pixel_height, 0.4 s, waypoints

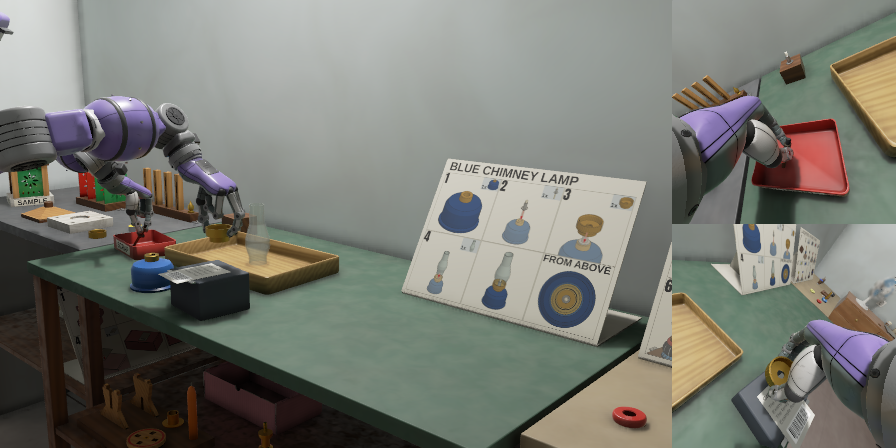R -225 330 1400, 2 100 2, 90 -1 -44, 44, tips 16 15 124, 23 74 125, 7 75 125, -11 43 56. L -482 423 1790, 10 99 -6, -49 0 -87, 0, tips 16 -38 123, 16 -58 125, 6 -45 62, -10 -43 56. Base. Camera 482, 0 22 97, 100 0 0

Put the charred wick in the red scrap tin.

R219227152500500500485t501515498i499494499m500493498r500500500 L148237037500500500500t501490497i501509497m500500500r500500500 B500500500
